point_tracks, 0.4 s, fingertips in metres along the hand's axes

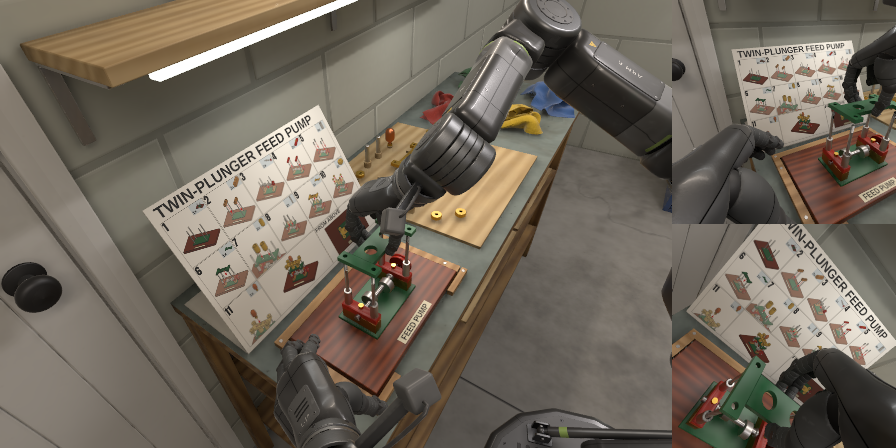R 65 30 616, 14 69 71, -80 -34 49, 32, tips 15 23 124, 24 70 125, 6 70 126, -10 42 56, -22 42 51. L 9 188 483, 36 22 91, 74 52 -42, 96, tips 15 12 123, 21 -106 124, 4 -106 125, -13 -107 122, -28 -104 102. Base. Camera 610, -8 -75 -65
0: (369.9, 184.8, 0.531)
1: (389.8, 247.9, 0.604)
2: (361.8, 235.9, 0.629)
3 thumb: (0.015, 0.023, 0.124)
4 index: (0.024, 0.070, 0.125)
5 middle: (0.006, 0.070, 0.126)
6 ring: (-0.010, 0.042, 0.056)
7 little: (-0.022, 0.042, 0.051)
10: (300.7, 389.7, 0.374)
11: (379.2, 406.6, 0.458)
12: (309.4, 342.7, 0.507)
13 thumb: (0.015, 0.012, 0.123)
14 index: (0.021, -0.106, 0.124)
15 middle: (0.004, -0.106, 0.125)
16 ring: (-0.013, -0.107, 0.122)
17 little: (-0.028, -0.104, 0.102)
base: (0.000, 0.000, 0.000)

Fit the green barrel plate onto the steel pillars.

0: (368.1, 189.4, 0.534)
1: (385.0, 248.3, 0.613)
2: (365.0, 239.6, 0.631)
3 thumb: (0.017, 0.049, 0.116)
4 index: (0.022, 0.057, 0.121)
5 middle: (0.006, 0.057, 0.121)
10: (300.7, 389.6, 0.374)
11: (379.2, 406.5, 0.458)
12: (309.4, 342.6, 0.507)
